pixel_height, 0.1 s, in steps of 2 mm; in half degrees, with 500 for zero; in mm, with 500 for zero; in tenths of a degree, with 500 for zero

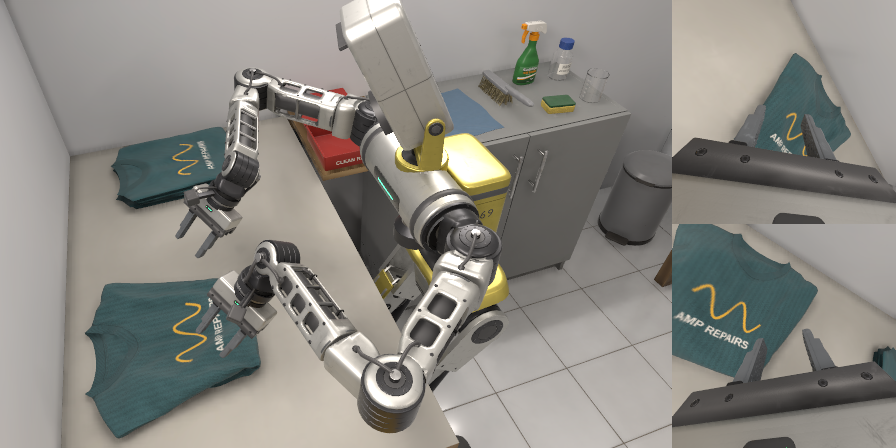R -318 805 814, -59 78 -21, -73 -40 55, 51. L -226 804 566, -59 78 -21, -73 -41 55, 51. Base. Camera 1748, -1 68 73, 100 1 0

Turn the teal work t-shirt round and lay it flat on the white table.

R175241476491514495503 L196341477490514495500 B500500500
